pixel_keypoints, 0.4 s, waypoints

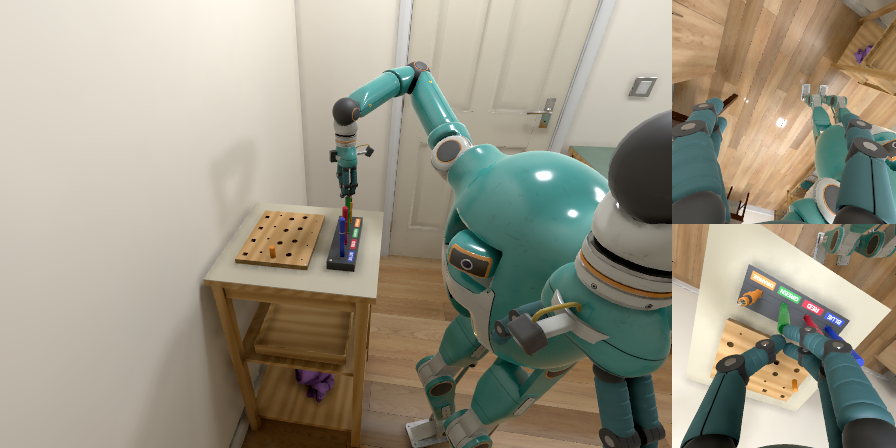R 27 -97 1041, 0 84 55, 36 51 -78, 0, tips 0 -7 146, 12 7 147, -12 6 147. L 206 163 333, 1 83 56, -26 -53 80, 126, tips 0 75 145, 12 -74 147, -12 -74 147. Base. Camera 1525, -1 -83 -55

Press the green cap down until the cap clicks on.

R509395502t500518490i500486494m500485493 B500500500
